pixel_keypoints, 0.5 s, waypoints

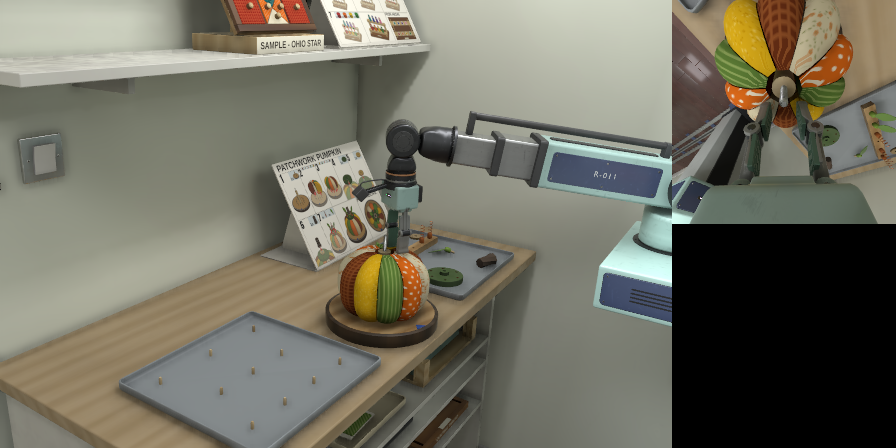R 132 41 1405, -2 95 32, -41 -30 86, 32. Base. Camera 661, 2 -95 -32

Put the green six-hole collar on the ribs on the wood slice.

R567427506 B500500500
